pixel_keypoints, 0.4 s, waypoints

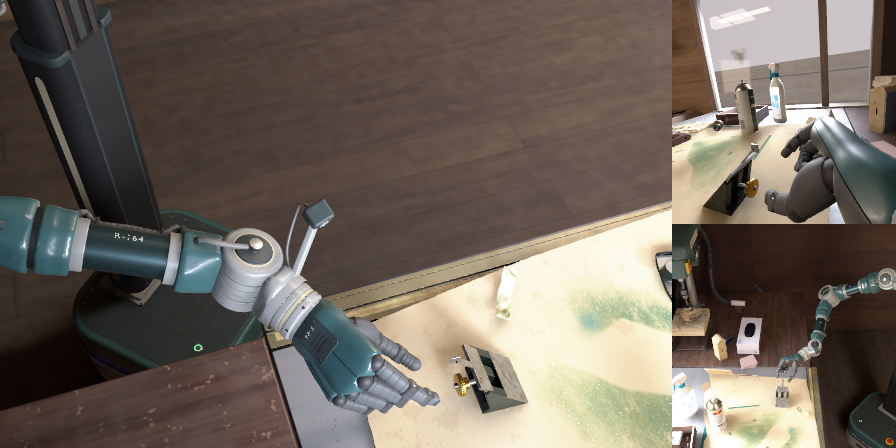R 89 166 811, 81 43 40, 21 43 -88, 28, tips 15 17 124, 15 77 125, 6 43 74, -10 40 64, -22 39 59. Camera 810, 1 -62 -79

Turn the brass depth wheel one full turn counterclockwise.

R456643423541663457566746415t500472500i500525500m500500500r500500501l500500500
